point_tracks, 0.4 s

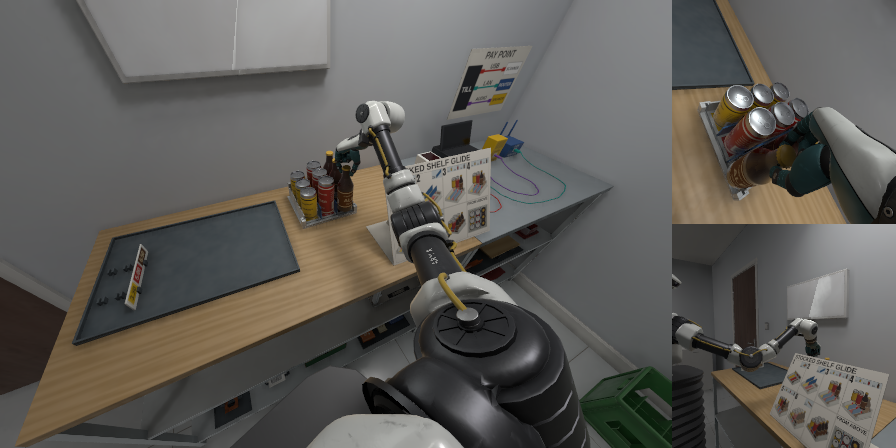R 35 -182 768, -3 68 73, -86 -38 33, 13, tips 15 28 124, 15 65 125, 7 45 63, -10 43 56, -22 42 51. Base. Head -40 43. Camera 602, 2 -71 -70
0: (347.6, 136.2, 0.681)
1: (349.5, 171.5, 0.763)
2: (341.2, 168.5, 0.774)
3: (0.015, 0.028, 0.124)
4: (0.015, 0.065, 0.125)
5: (0.007, 0.045, 0.063)
6: (-0.010, 0.043, 0.056)
7: (-0.022, 0.042, 0.051)
base: (0.000, 0.000, 0.000)
head: (-0.698, 0.749)

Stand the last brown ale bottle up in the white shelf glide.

0: (346.3, 136.2, 0.688)
1: (346.8, 170.4, 0.773)
2: (341.7, 168.7, 0.780)
3: (0.016, 0.046, 0.118)
4: (0.018, 0.048, 0.119)
6: (-0.010, 0.044, 0.056)
7: (-0.021, 0.042, 0.051)
head: (-0.696, 0.749)
